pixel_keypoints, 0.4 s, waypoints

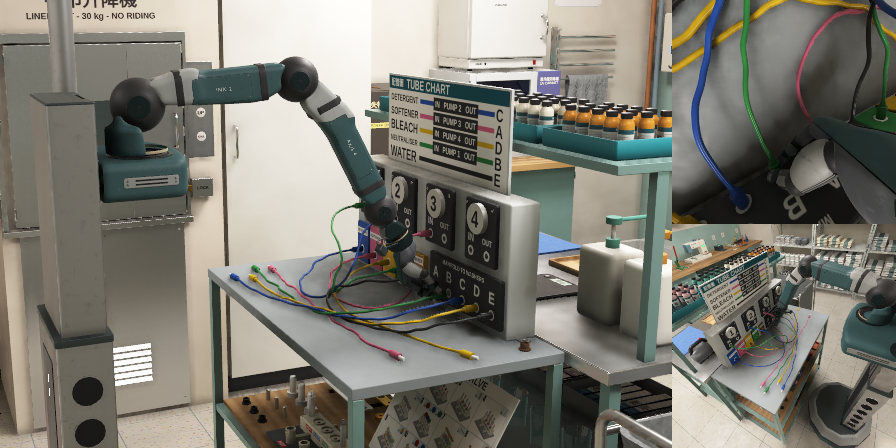R 234 160 2245, 79 57 -21, -19 56 80, 2, tips 17 35 124, 17 59 126, 6 45 63. Camera 707, 0 -98 -22

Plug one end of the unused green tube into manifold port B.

R562554502604595503602601500t502531486i505468484m500500500
